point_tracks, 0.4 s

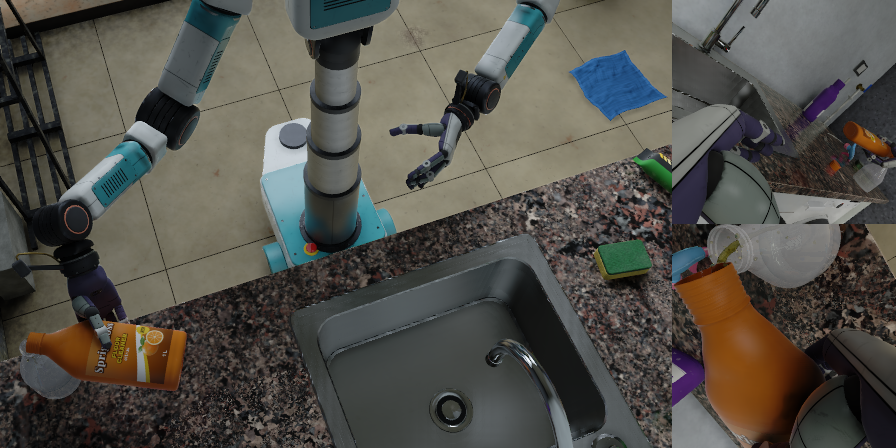R -378 207 1208, 52 77 -37, -17 52 83, 54, tips 16 13 123, 22 82 123, 4 82 123, -12 81 119, -28 74 107. L 137 -139 1470, -96 26 -1, -24 -85 46, 93, tips 15 10 122, 21 -104 119, 4 -105 123, -13 -106 120, -28 -101 99. Camera 2249, 2 -48 -88
0: (77.8, 290.0, 1.253)
1: (104.5, 339.4, 1.177)
2: (108.4, 356.4, 1.239)
3: (0.016, 0.013, 0.123)
4: (0.022, 0.082, 0.123)
5: (0.004, 0.082, 0.123)
6: (-0.012, 0.081, 0.119)
7: (-0.028, 0.074, 0.107)
10: (460.6, 138.1, 1.471)
11: (395.3, 131.4, 1.496)
12: (411.3, 177.0, 1.444)
13: (0.015, 0.010, 0.122)
14: (0.021, -0.104, 0.119)
15: (0.004, -0.105, 0.123)
16: (-0.013, -0.106, 0.120)
17: (-0.028, -0.101, 0.099)

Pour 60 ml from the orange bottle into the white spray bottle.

0: (77.7, 289.2, 1.252)
1: (104.4, 340.2, 1.182)
2: (107.9, 353.9, 1.231)
3: (0.021, 0.064, 0.101)
4: (0.020, 0.047, 0.116)
5: (0.004, 0.060, 0.118)
6: (-0.012, 0.075, 0.118)
7: (-0.027, 0.069, 0.107)
10: (460.7, 137.8, 1.471)
11: (395.5, 131.1, 1.496)
12: (411.4, 176.7, 1.444)
13: (0.015, 0.009, 0.122)
